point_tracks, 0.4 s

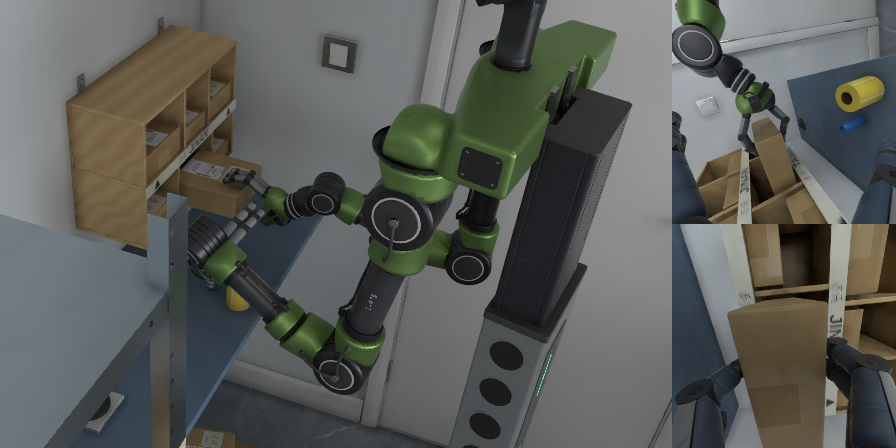R -242 -72 1952, -95 -28 16, 14 -81 -58, 53, tips 0 -35 144, 12 35 146, -12 35 146. L -210 46 1810, 33 -18 93, -52 79 34, 126, tips 0 103 127, 12 -102 129, -12 -103 128. Base. Camera 1320, 11 -81 -57
0: (278.3, 206.0, 1.933)
1: (228.0, 204.7, 1.973)
2: (230.2, 178.0, 1.931)
3: (0.000, -0.035, 0.144)
4: (0.012, 0.035, 0.146)
5: (-0.012, 0.035, 0.146)
10: (209.3, 257.2, 1.699)
11: (219.3, 271.3, 1.835)
12: (252.4, 217.6, 1.785)
13: (0.000, 0.103, 0.127)
14: (0.012, -0.102, 0.129)
15: (-0.012, -0.103, 0.128)
base: (0.000, 0.000, 0.000)

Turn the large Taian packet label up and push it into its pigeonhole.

0: (250.0, 200.7, 1.949)
1: (200.9, 196.5, 1.985)
2: (202.2, 175.5, 1.952)
3: (0.000, -0.004, 0.135)
4: (0.012, 0.009, 0.139)
5: (-0.012, 0.010, 0.139)
10: (209.3, 257.3, 1.699)
11: (219.3, 271.3, 1.834)
12: (252.5, 217.6, 1.785)
13: (0.000, 0.104, 0.126)
14: (0.012, -0.103, 0.129)
